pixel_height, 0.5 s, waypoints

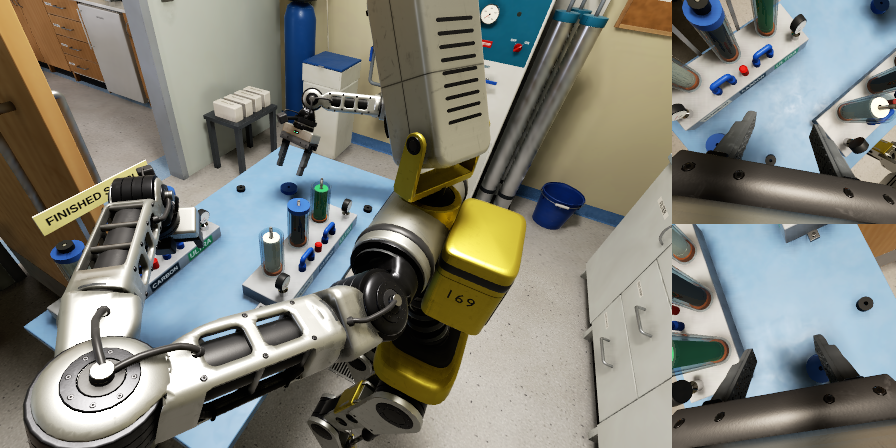R -95 573 910, -28 88 -38, -79 1 61, 72. L -267 492 478, -9 88 47, 98 0 20, 67. Base. Camera 717, 5 66 75, 100 -8 0

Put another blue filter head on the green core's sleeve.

R287176060501500500500 L178242224 B500500500
